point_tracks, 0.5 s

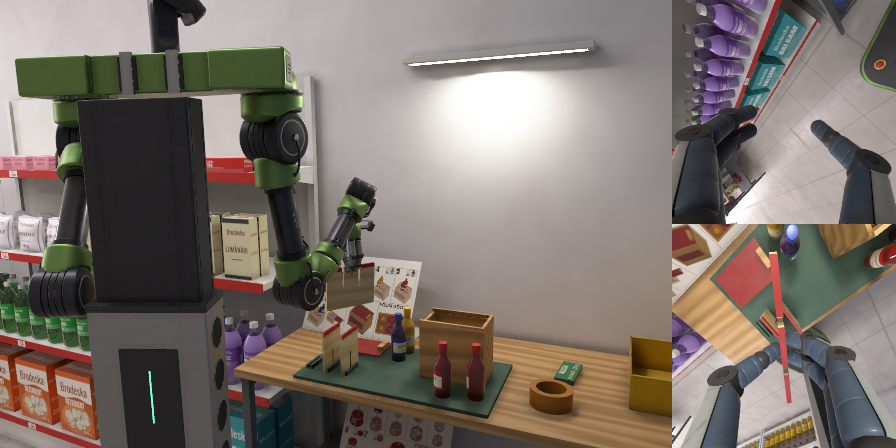R 42 126 1650, 3 99 15, 49 12 -86, 1, tips 0 -10 144, 12 8 146, -12 8 146. L -578 283 1565, -1 74 67, 6 67 -74, 59, tips 0 39 145, 12 -38 146, -12 -38 146. Base. Camera 1487, -3 -99 -16
0: (347.7, 225.7, 1.631)
1: (347.2, 264.7, 1.658)
2: (350.7, 265.9, 1.641)
3: (0.000, -0.010, 0.144)
4: (0.012, 0.008, 0.146)
5: (-0.012, 0.008, 0.146)
10: (120.5, 295.2, 1.484)
11: (128.2, 334.2, 1.536)
12: (134.0, 311.6, 1.594)
13: (0.000, 0.039, 0.145)
14: (0.012, -0.038, 0.146)
15: (-0.012, -0.038, 0.146)
base: (0.000, 0.000, 0.000)

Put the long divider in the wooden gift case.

0: (379.4, 213.1, 1.605)
1: (379.5, 253.1, 1.631)
2: (380.8, 254.3, 1.611)
3: (0.000, 0.003, 0.138)
4: (0.012, -0.003, 0.141)
5: (-0.012, -0.002, 0.142)
